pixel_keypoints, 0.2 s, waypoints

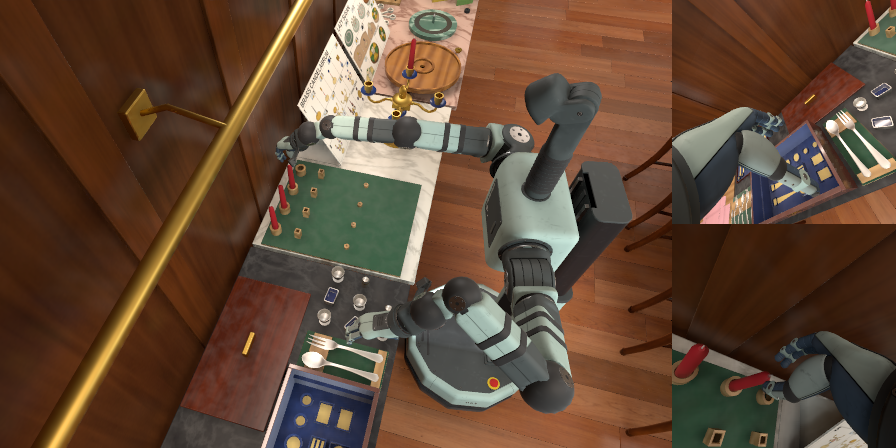R -161 -210 1555, 1 56 83, -79 -50 35, 30, tips 12 18 105, 20 60 106, 6 60 105, -9 34 55. L 82 244 1027, 2 56 83, 99 7 -7, 81, tips 13 10 103, 18 -89 104, 3 -89 105, -11 -90 102. Base. Camera 1344, -2 -56 -83

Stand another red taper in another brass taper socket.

R448367501459411500445399502t500500500i500500500m500500500r500500500 L539630500 B500500500
